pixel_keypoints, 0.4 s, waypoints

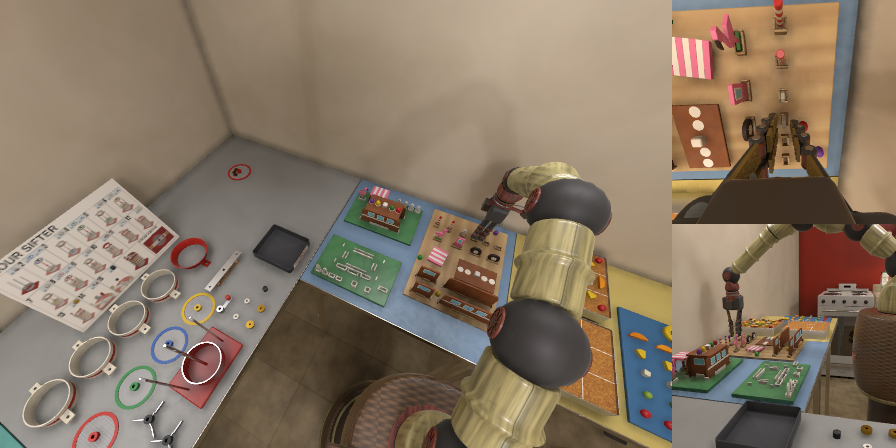R 549 33 1050, -1 59 81, 45 -72 53, 20. Base. Camera 935, 0 -59 -81

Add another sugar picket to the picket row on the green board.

R654485510639520510641509509 B500500500
